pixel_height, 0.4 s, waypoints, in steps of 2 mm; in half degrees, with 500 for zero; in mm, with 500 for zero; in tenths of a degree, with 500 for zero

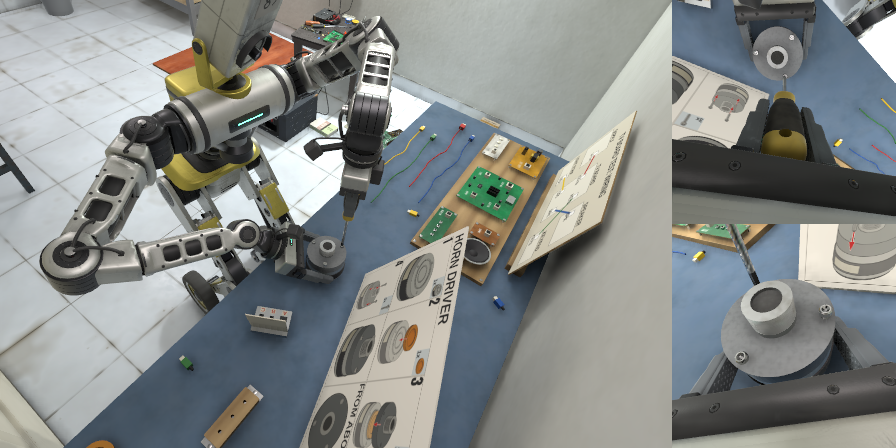R 48 732 494, 86 50 8, 9 1 -100, 92. L 85 544 506, -1 100 0, 17 0 99, 33. Base. Camera 1538, 8 77 64, 99 -10 0

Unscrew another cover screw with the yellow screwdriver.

R324260402499500500496 L349202497499611500485 B500500500
